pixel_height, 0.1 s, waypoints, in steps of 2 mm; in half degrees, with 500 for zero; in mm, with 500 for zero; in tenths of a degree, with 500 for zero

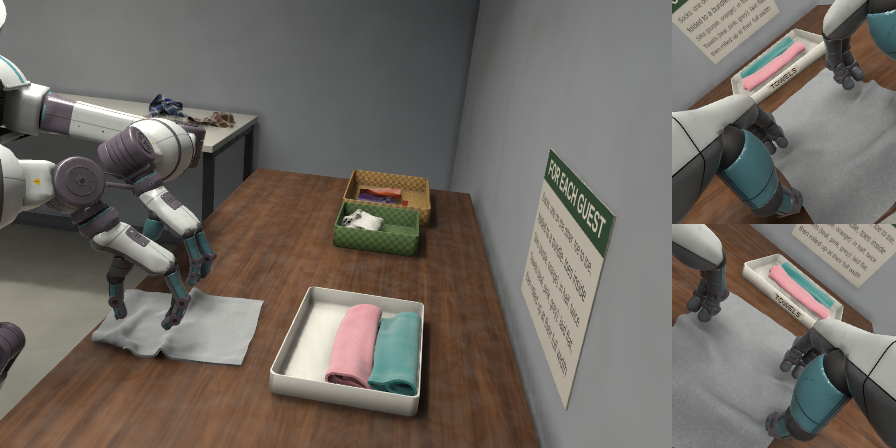R -284 538 982, -4 100 0, 100 4 -1, 64, tips 21 16 153, 30 100 154, 6 100 154. L -277 538 1158, -1 100 0, -97 -1 25, 65, tips 22 -16 153, 30 -100 154, 6 -101 154. Base. Camera 1402, 3 33 94, 100 -9 0

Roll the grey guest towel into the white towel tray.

R156312432500501500499t500500500i500500500m500501500 L183272432500500500499t500500500i500500500m500499500 B500500500
